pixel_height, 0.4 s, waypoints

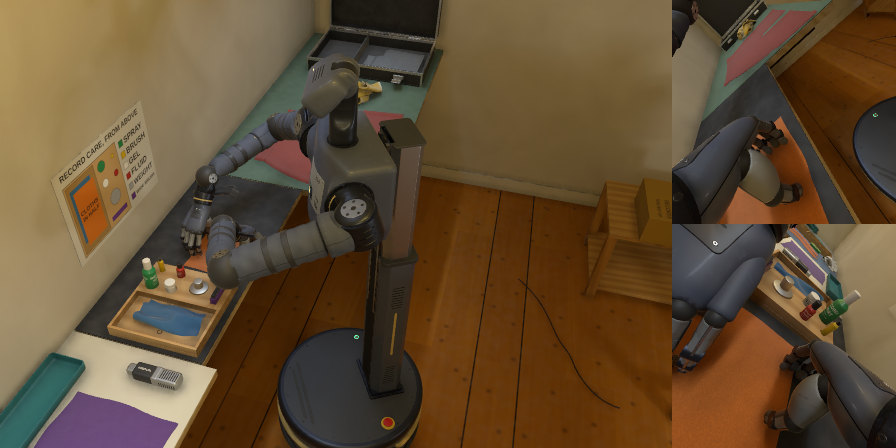R -412 1329 1454, -1 100 -1, -30 -1 -95, 64, tips 15 6 124, 21 80 125, 4 89 125, -13 81 122, -27 83 109. L -263 1329 1413, 0 100 1, -30 1 -95, 62, tips 15 -10 124, 21 -84 125, 4 -88 125, -12 -82 122, -28 -84 109. Base. Camera 1343, 1 65 76, 100 -1 0

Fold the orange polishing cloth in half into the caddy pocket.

R203244011500500500468t501521499i500490499m500489500r500492500l500493500 L247254012499500500468t501481498i500512499m500511499r500508500l500508500 B500500500
